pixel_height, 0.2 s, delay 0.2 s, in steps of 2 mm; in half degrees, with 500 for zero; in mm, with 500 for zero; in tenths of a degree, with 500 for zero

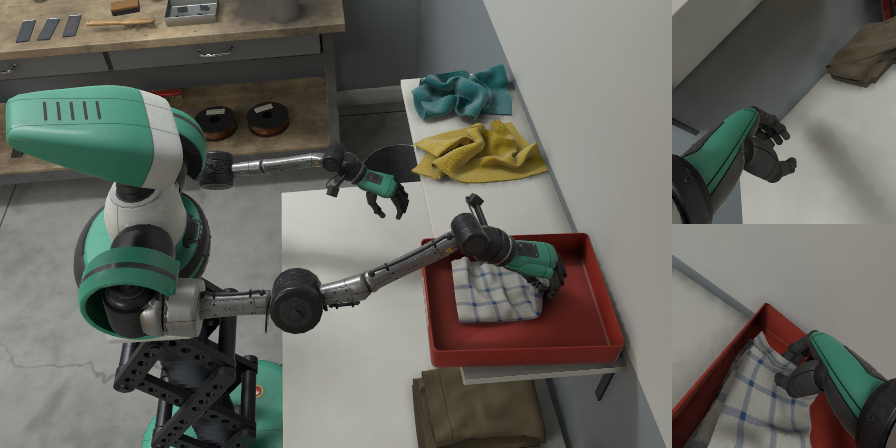R 337 1035 765, 27 96 -2, 96 -27 0, 5, tips 15 38 124, 21 58 126, 4 59 125, -13 54 122, -29 58 110. L 72 1289 1190, 25 97 -8, -93 26 27, 30, tips 15 -24 124, 21 -69 125, 4 -69 125, -12 -70 121, -27 -71 109. Base. Camera 2241, -4 74 67, 100 6 0

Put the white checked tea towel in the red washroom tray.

R543278606501500490536t500478500i500514500m500514499r501520499l502518500 L389213476500500500501t500500500i500500500m500499500l500500500 B500500500
